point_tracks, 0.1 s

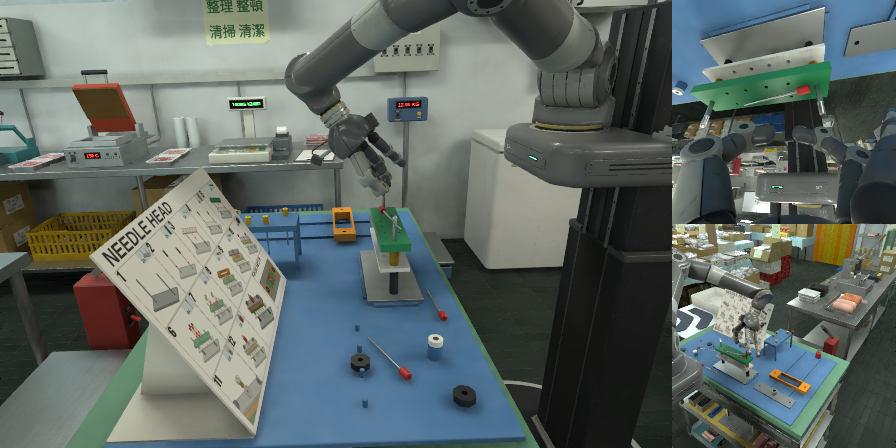R 110 -76 920, 59 79 17, 24 -37 90, 20, tips 0 -23 158, 30 124 157, 0 21 160, -30 125 157. Base. Camera 458, -3 -94 -35
0: (353.5, 141.7, 0.899)
1: (384.5, 190.4, 0.902)
2: (387.0, 184.9, 0.937)
3: (0.000, -0.023, 0.158)
4: (0.030, 0.124, 0.157)
5: (0.000, 0.021, 0.160)
6: (-0.030, 0.125, 0.157)
base: (0.000, 0.000, 0.000)

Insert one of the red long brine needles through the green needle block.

0: (362.0, 137.6, 0.913)
1: (381.4, 191.0, 0.913)
2: (388.5, 185.8, 0.945)
4: (0.030, 0.125, 0.158)
